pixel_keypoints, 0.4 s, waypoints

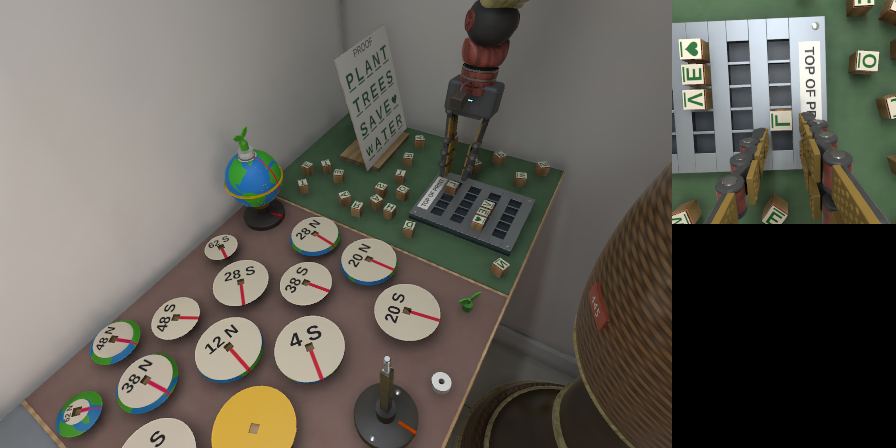R 252 -117 829, -3 80 59, -83 -35 44, 28. Base. Camera 602, -8 -69 -72

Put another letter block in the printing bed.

R592282605598356619577355602 B500500500
